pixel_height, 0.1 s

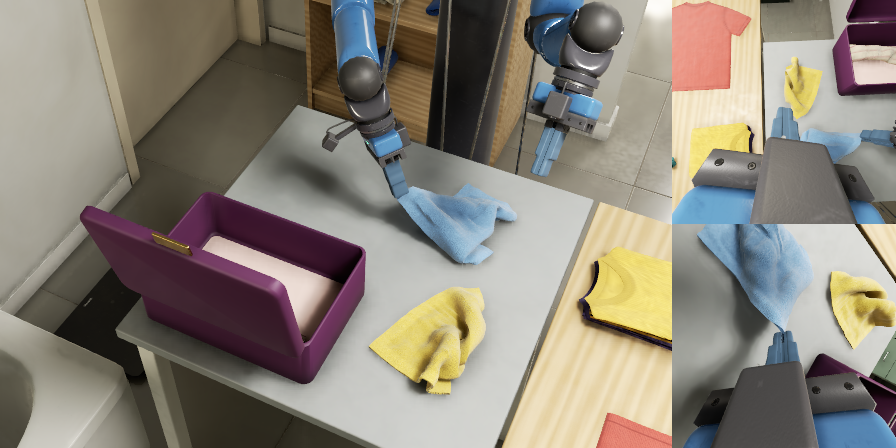R 111 1110 1102, 33 90 -28, 24 -37 -90, 2. L 313 916 954, -32 77 -55, -79 11 61, 0. Base. Camera 1225, 0 74 67, 100 0 0

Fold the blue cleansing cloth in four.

R383185113505507504501 L540167309500500500501 B500500500
